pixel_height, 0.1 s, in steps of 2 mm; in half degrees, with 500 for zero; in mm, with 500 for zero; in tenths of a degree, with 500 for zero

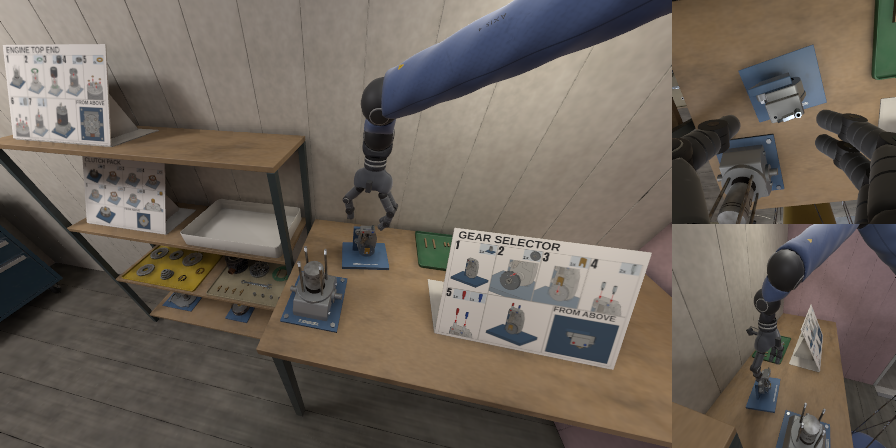R 103 434 582, -1 100 0, 92 2 -40, 83, tips 0 -60 177, 15 43 174, -15 47 176. Base. Camera 1453, 0 62 79, 100 0 0

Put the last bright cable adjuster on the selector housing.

R368218508500511500481t500510500i500488487m500487485 B500500500
